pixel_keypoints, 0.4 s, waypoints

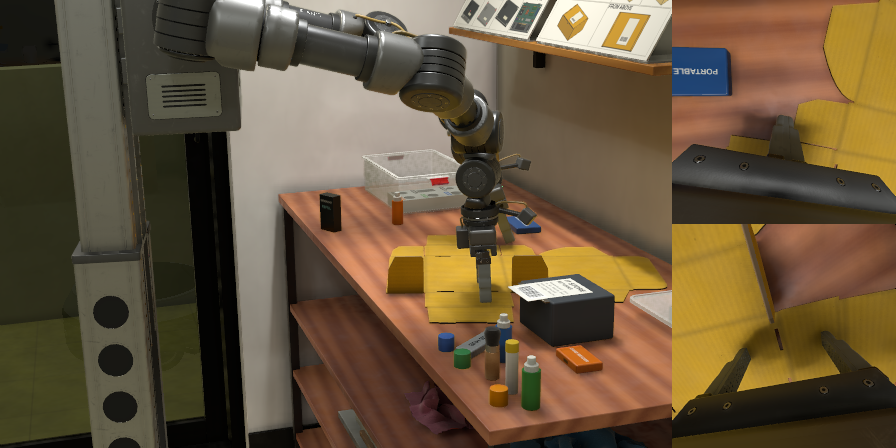R 271 113 1877, 8 96 26, -8 26 -96, 99. L 365 26 2171, 38 90 22, -8 27 -96, 0. Base. Camera 1406, -3 -96 -26

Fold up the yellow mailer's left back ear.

R643508502644585503649618500 L653443501672522501672518501 B500500500
